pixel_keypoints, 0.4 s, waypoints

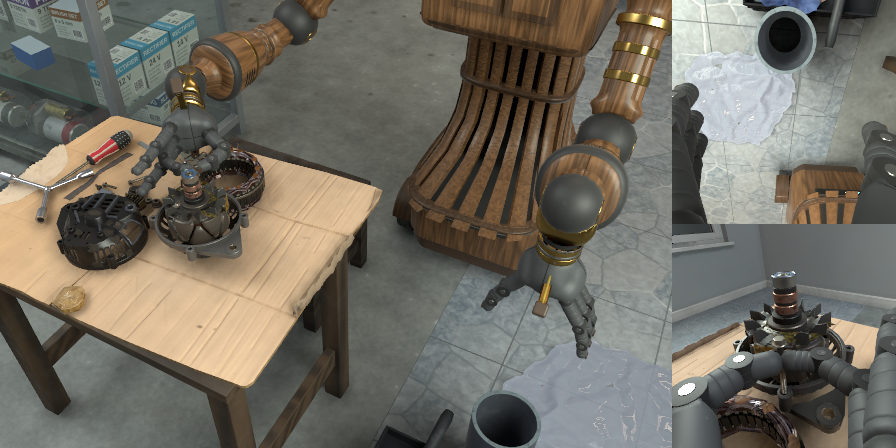R -225 -84 1044, 21 72 -66, -98 16 -14, 0, tips 0 -10 129, 23 84 143, 0 5 131, -23 87 141. L 304 145 993, 2 73 68, -88 -31 37, 126, tips 0 76 145, 23 -74 147, 0 -74 147, -23 -74 147. Camera 1242, -2 -73 -68

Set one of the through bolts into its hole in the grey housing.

R369350503365421499350421502t500517487i500505496m500475480r500502498 L715559500
